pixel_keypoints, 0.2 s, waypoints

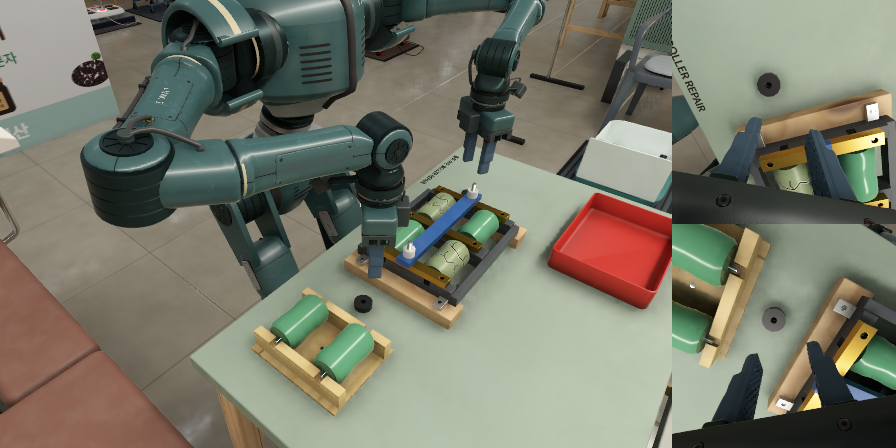R 60 55 727, 0 78 62, 3 -62 78, 43. L 283 -127 935, 1 79 62, 35 58 -74, 42. Base. Camera 600, -1 -78 -62

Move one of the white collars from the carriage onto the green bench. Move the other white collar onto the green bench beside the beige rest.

R563425501555540501558503500 L652319453646419454634395459 B499500500
